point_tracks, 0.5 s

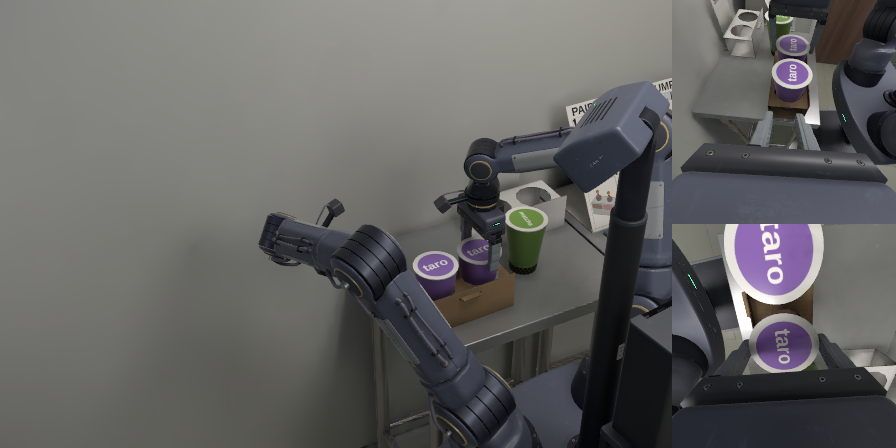R 297 57 1859, 6 81 59, -41 -52 75, 93. L 67 82 1771, 76 27 59, 41 51 -75, 32. Base. Camera 1283, -6 -81 -58
0: (480.5, 203.2, 1.788)
1: (493.0, 265.7, 1.816)
2: (464.3, 236.2, 1.901)
10: (322.5, 249.0, 1.699)
11: (374.7, 271.8, 1.751)
12: (363.3, 257.5, 1.790)
base: (0.000, 0.000, 0.000)

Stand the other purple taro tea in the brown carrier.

0: (480.6, 201.2, 1.786)
1: (495.5, 266.1, 1.808)
2: (462.4, 232.2, 1.905)
10: (322.4, 249.1, 1.700)
11: (379.2, 277.6, 1.736)
12: (359.0, 252.2, 1.805)
